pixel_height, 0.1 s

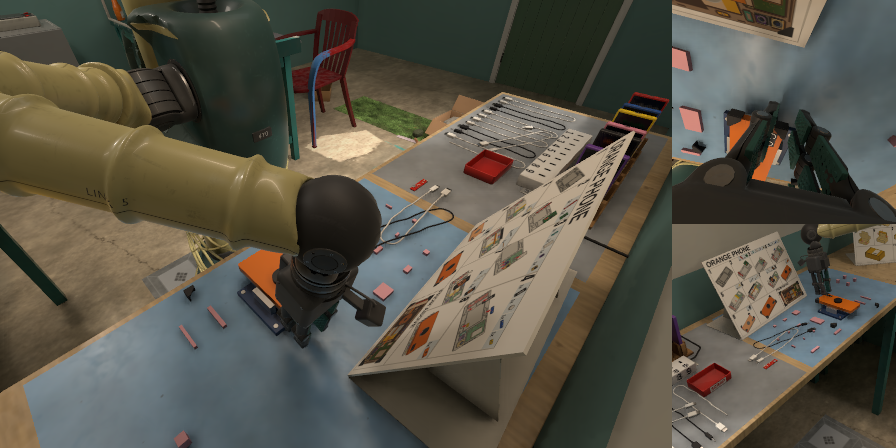R -49 423 264, -19 97 18, -71 -1 -70, 24. Base. Camera 480, -1 67 74, 100 1 0

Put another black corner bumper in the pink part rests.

R305320054500500500500 B500500500
